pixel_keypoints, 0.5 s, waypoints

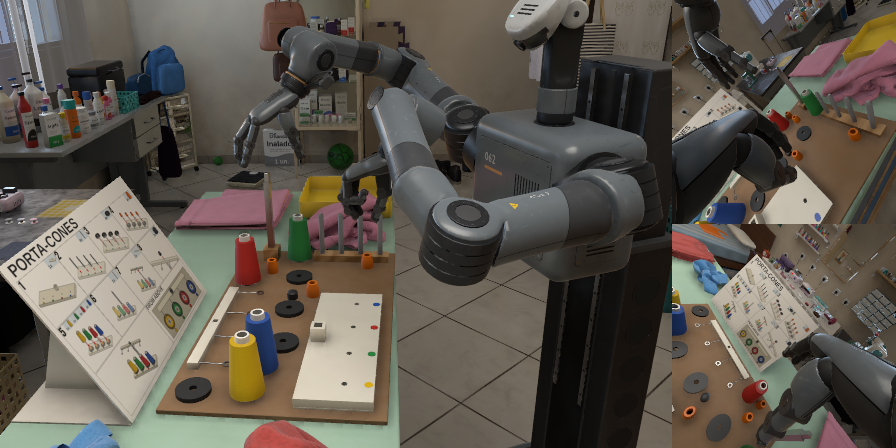R -130 -137 1242, 3 93 37, -95 14 -29, 96, tips 17 -13 122, 29 106 123, 6 107 125, -18 107 121. L 59 -23 1193, -1 92 39, 89 18 -42, 21, tips 16 -28 124, 25 -66 124, 6 -66 125, -13 -40 67. Camera 623, -3 -93 -37

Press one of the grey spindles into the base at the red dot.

R431310500463393500407403500 L526388646530469638518459650t500500500i500500500m500500500r500500500
